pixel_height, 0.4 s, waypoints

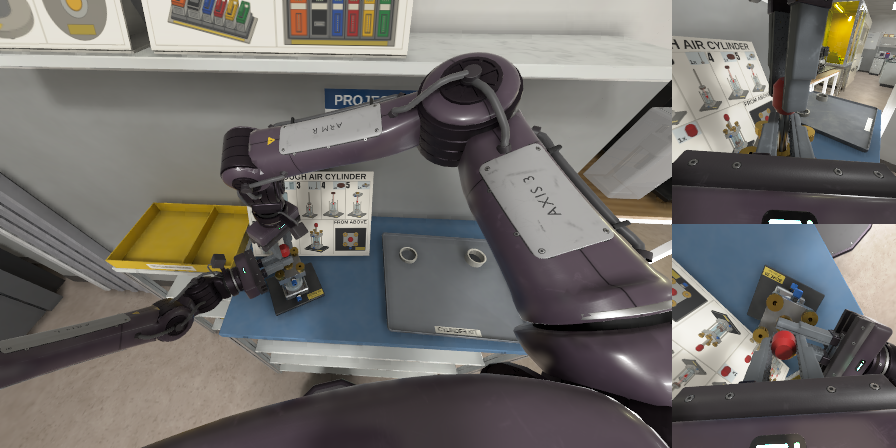R -132 473 319, 0 100 0, -58 1 -81, 27. L -130 513 319, 86 3 51, 51 1 -86, 12. Base. Camera 703, 0 76 65, 100 0 0

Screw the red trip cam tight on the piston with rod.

R282248232500531500523 L286256190500499500524 B500500500
